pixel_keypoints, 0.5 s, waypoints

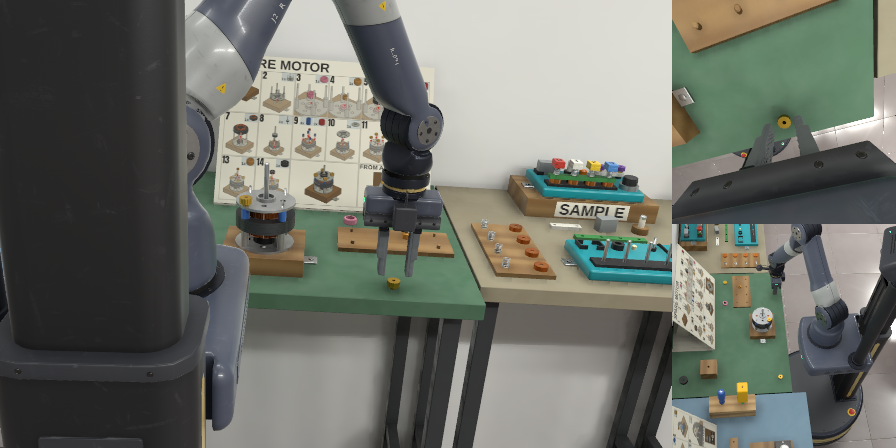R 91 65 1042, -7 92 38, 100 6 4, 31. Base. Camera 491, 7 -92 -38

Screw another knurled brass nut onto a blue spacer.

R566470505 B500500500
